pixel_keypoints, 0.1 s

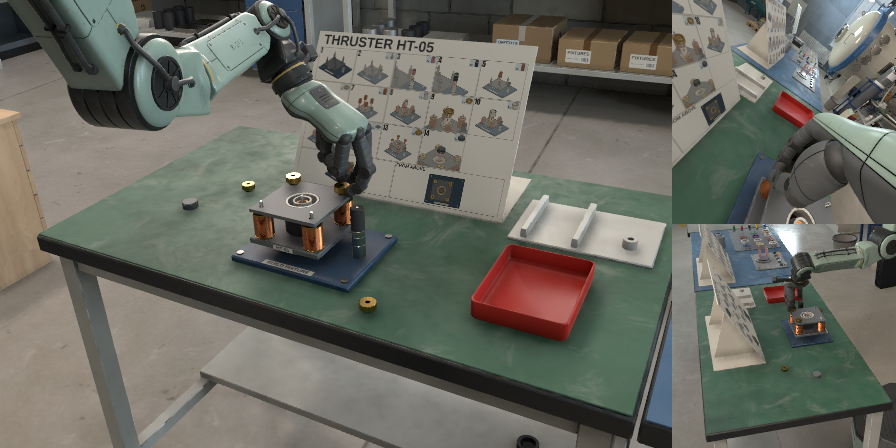R 13 -69 1091, 6 87 49, 81 24 -54, 1, tips 29 50 145, 29 63 147, 9 76 150, -13 52 67. Base. Camera 565, -5 -88 -47

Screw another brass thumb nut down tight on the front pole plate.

R501329496502434495508439496t494517493i499494498m499484494r500500500 B500500500
